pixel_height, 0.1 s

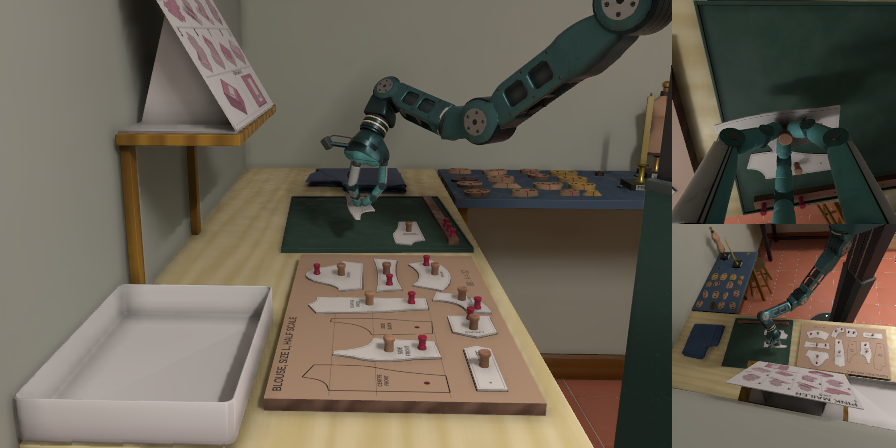R 55 360 1519, -13 98 12, 53 -4 85, 8, tips 0 -12 152, 12 7 152, -10 6 152. Base. Camera 455, 0 27 96, 100 0 0

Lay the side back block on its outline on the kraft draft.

R347196103508471500492t500508495i488494493m512493493 B500500500
